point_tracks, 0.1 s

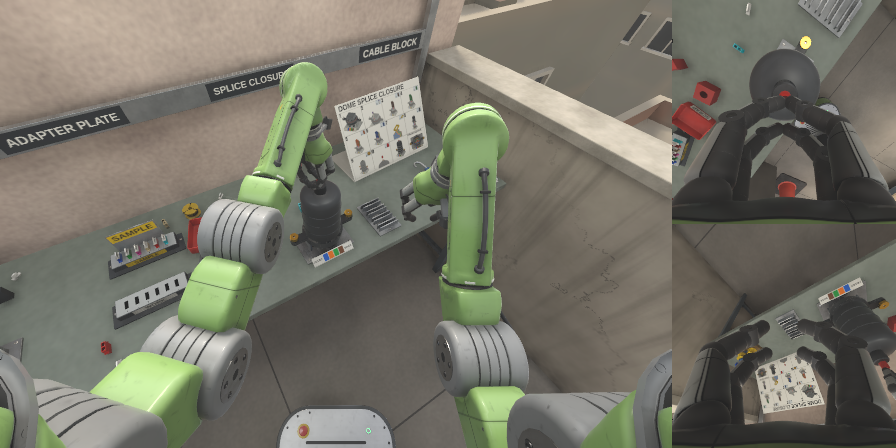R 194 -32 630, 1 36 93, -100 1 0, 30, tips 18 -23 146, 18 23 146, -18 23 146, -18 -23 146. L -54 -116 739, 3 56 83, 87 40 -30, 0, tips 18 7 146, 18 -6 145, -18 -7 146, -18 5 146. Base. Head 0 52. Camera 1615, 0 -61 -79
0: (440.0, 182.5, 0.518)
1: (432.9, 208.7, 0.630)
2: (410.5, 209.0, 0.630)
3: (0.018, -0.023, 0.146)
4: (0.018, 0.023, 0.146)
5: (-0.018, 0.023, 0.146)
6: (-0.018, -0.023, 0.146)
10: (309.4, 142.5, 0.639)
11: (317.6, 180.2, 0.736)
12: (311.1, 177.5, 0.742)
13: (0.018, 0.007, 0.146)
14: (0.018, -0.006, 0.145)
15: (-0.018, -0.007, 0.146)
16: (-0.018, 0.005, 0.146)
base: (0.000, 0.000, 0.000)
head: (-0.001, 0.909)

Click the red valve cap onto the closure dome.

0: (439.8, 182.2, 0.519)
1: (432.9, 208.6, 0.631)
2: (410.4, 208.8, 0.631)
10: (310.3, 147.8, 0.651)
11: (318.1, 184.6, 0.747)
12: (311.7, 181.9, 0.753)
13: (0.018, -0.001, 0.143)
14: (0.018, 0.005, 0.141)
15: (-0.018, 0.006, 0.141)
16: (-0.018, -0.006, 0.140)
